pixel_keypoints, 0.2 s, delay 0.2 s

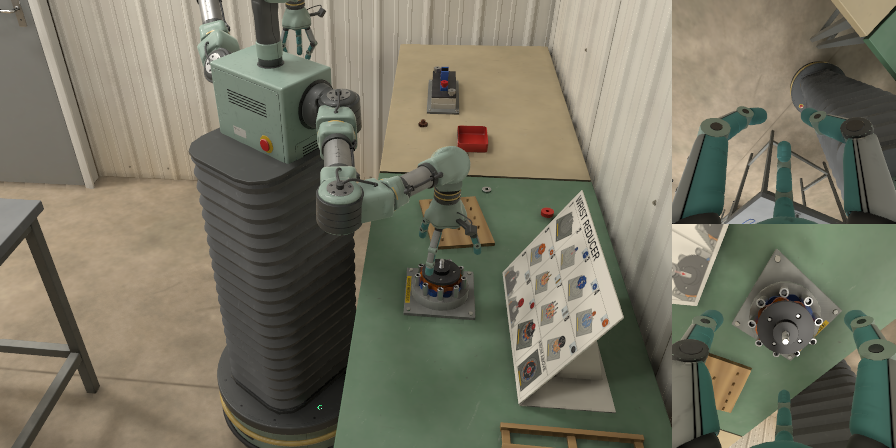R 254 63 1546, 4 81 59, -100 3 3, 142, tips 0 -81 147, 70 40 147, -69 40 147. L -117 -537 2057, 4 81 59, 87 27 -42, 45, tips 0 31 147, 27 -15 147, -27 -15 147. Base. Camera 1965, -4 -81 -59

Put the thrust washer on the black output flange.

R617447533639506533587510529t500515500i483490500m517489500 L460190500470248501455244499t500500500i500500500m500501500
